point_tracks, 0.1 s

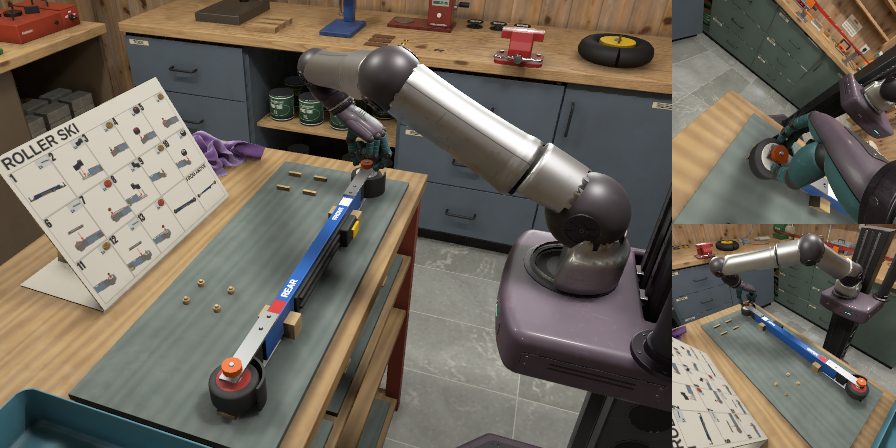R 69 -139 1276, -1 83 55, 95 19 -26, 33, tips 15 23 124, 24 71 125, 6 71 125, -10 40 64, -22 40 58. Base. Camera 676, 1 -83 -55
0: (368.1, 110.3, 1.210)
1: (354.5, 159.0, 1.283)
2: (377.3, 162.7, 1.269)
3: (0.015, 0.023, 0.124)
4: (0.024, 0.071, 0.125)
5: (0.006, 0.071, 0.125)
6: (-0.010, 0.040, 0.064)
7: (-0.022, 0.040, 0.058)
base: (0.000, 0.000, 0.000)

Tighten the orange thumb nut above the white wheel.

0: (367.6, 109.8, 1.208)
1: (354.4, 161.7, 1.270)
2: (377.4, 159.2, 1.280)
6: (-0.010, 0.041, 0.066)
7: (-0.022, 0.040, 0.059)
